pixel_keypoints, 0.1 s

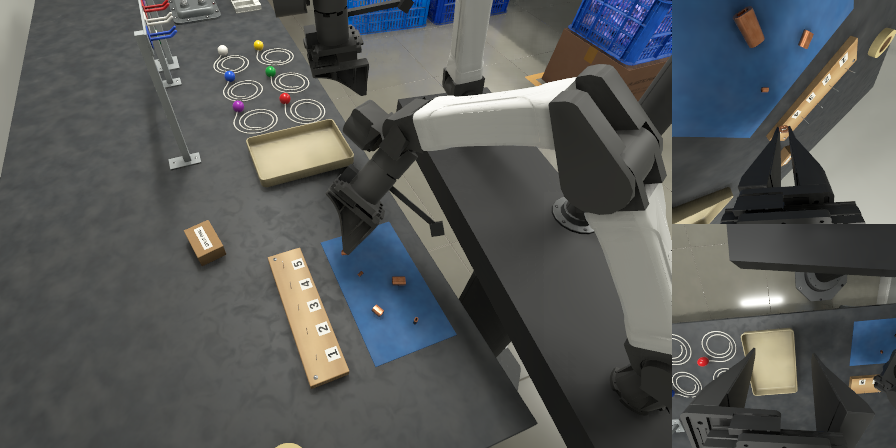R 45 -285 773, 8 60 79, 18 77 -61, 75. L 25 41 694, -61 71 34, -17 30 -94, 12. Camera 634, 1 -62 -79

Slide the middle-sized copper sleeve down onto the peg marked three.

R520190500517263500527303500 L554460482508539492511534479
